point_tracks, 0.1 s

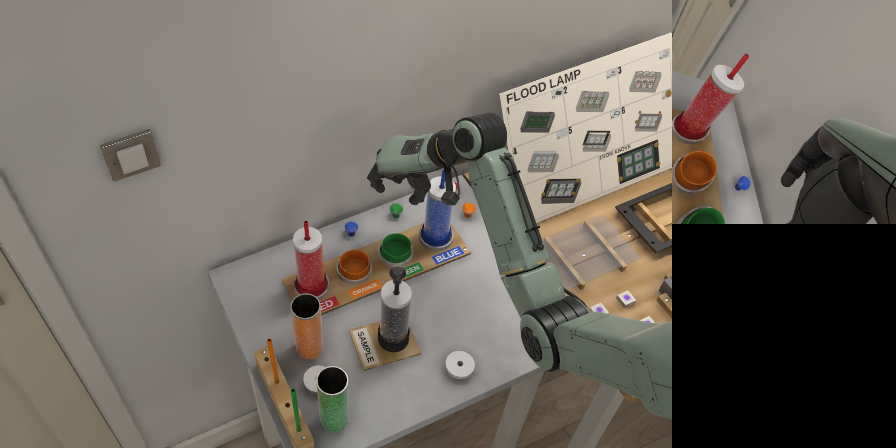R 118 -61 1514, 1 47 88, -92 -33 19, 30, tips 20 22 149, 19 91 150, 8 52 89, -13 49 79. Camera 1339, -2 -61 -79
0: (400.1, 157.0, 1.408)
1: (408.7, 195.2, 1.510)
2: (384.0, 186.8, 1.519)
3: (0.020, 0.022, 0.149)
4: (0.019, 0.091, 0.150)
5: (0.008, 0.052, 0.089)
6: (-0.013, 0.049, 0.079)

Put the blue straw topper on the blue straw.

0: (382.2, 168.8, 1.447)
1: (392.7, 199.6, 1.554)
2: (367.8, 193.4, 1.560)
3: (0.020, 0.023, 0.149)
4: (0.019, 0.090, 0.150)
5: (0.007, 0.053, 0.089)
